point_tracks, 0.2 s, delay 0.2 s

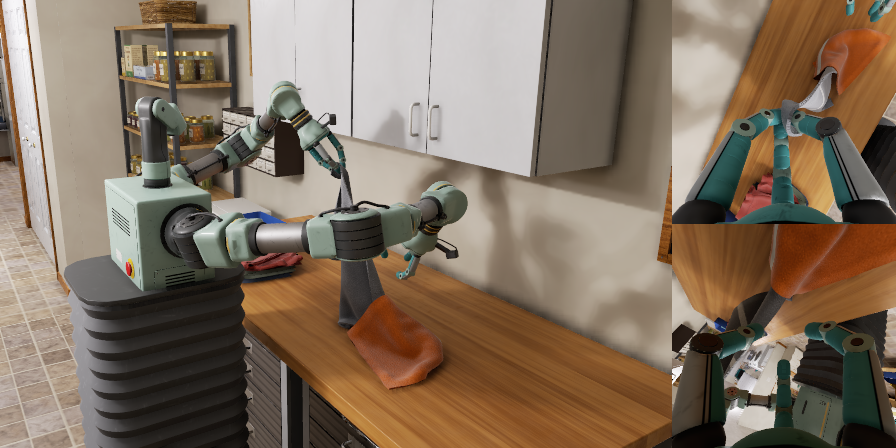R 152 91 1546, -36 58 73, -75 28 -60, 54, tips 0 -35 146, 31 17 146, -30 17 147. L 6 -156 1746, 61 78 15, -11 28 -95, 0, tips 0 9 148, 6 -5 148, -4 -7 148. Base. Camera 765, 1 -96 -28
0: (419.8, 232.1, 1.459)
1: (407.6, 255.5, 1.568)
2: (386.7, 265.0, 1.524)
3: (0.000, -0.035, 0.146)
4: (0.031, 0.017, 0.146)
5: (-0.030, 0.017, 0.147)
10: (310.6, 131.9, 1.728)
11: (336.9, 167.4, 1.737)
12: (337.7, 166.0, 1.756)
13: (0.000, 0.009, 0.148)
14: (0.006, -0.005, 0.148)
15: (-0.004, -0.007, 0.148)
base: (0.000, 0.000, 0.000)

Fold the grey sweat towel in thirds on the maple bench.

0: (419.8, 232.1, 1.459)
1: (407.7, 255.5, 1.568)
2: (386.6, 265.0, 1.524)
5: (-0.030, 0.017, 0.146)
10: (310.6, 131.9, 1.728)
11: (336.2, 168.4, 1.722)
12: (338.3, 164.9, 1.771)
13: (0.000, -0.017, 0.132)
14: (-0.024, 0.014, 0.124)
15: (0.023, 0.014, 0.124)
